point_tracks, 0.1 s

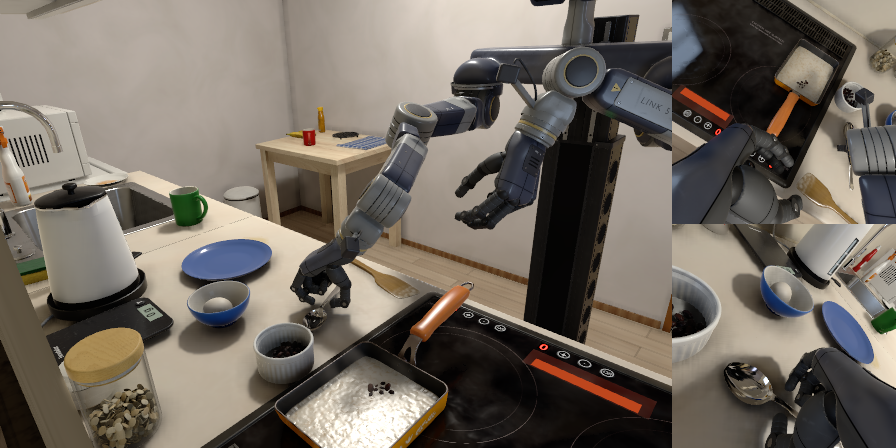R -23 152 807, 6 92 38, -94 -7 32, 16, tips 17 25 106, 17 68 108, 6 44 74, -10 41 66, -21 40 59. L 207 -32 707, -56 43 71, 2 -85 52, 32, tips 15 -23 124, 24 -70 126, 6 -70 125, -10 -40 66, -21 -39 59. Camera 447, -6 -92 -38
0: (317.5, 246.7, 0.761)
1: (331.5, 307.0, 0.801)
2: (313.2, 304.4, 0.812)
3: (0.017, 0.025, 0.106)
4: (0.017, 0.068, 0.108)
5: (0.006, 0.044, 0.074)
6: (-0.010, 0.041, 0.066)
7: (-0.021, 0.040, 0.059)
10: (528.7, 164.0, 0.621)
11: (461.5, 189.6, 0.720)
12: (465.9, 216.6, 0.693)
13: (0.015, -0.023, 0.124)
14: (0.024, -0.070, 0.126)
15: (0.006, -0.070, 0.125)
16: (-0.010, -0.040, 0.066)
17: (-0.021, -0.039, 0.059)

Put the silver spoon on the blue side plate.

0: (318.1, 252.6, 0.766)
1: (331.9, 312.4, 0.805)
2: (313.8, 309.7, 0.817)
4: (0.017, 0.069, 0.108)
5: (0.006, 0.043, 0.074)
6: (-0.010, 0.041, 0.065)
10: (528.7, 164.2, 0.621)
11: (461.4, 189.8, 0.720)
12: (465.9, 216.8, 0.693)
16: (-0.010, -0.040, 0.065)
